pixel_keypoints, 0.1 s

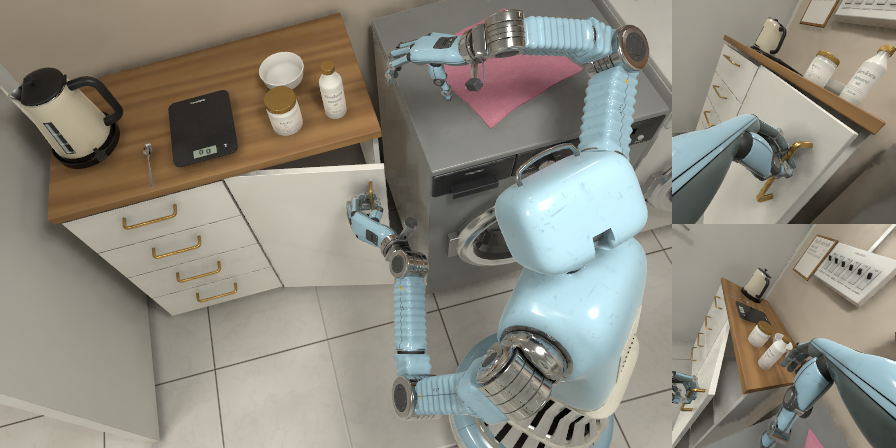R 180 -300 1159, 13 48 87, -84 -41 35, 108, tips 16 23 126, 25 155 127, 7 155 127, -11 156 122, -28 156 103. L 94 -62 1411, 40 -59 70, 92 23 -33, 0, tips 15 -80 125, 24 -88 126, 7 -98 127, -11 -99 122, -28 -94 106. Camera 1954, -13 -48 -87

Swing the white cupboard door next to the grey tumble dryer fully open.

R582228500609306500556278500 L513532481535491482528489482t502492497i499505498m499503499r500503500l500500500
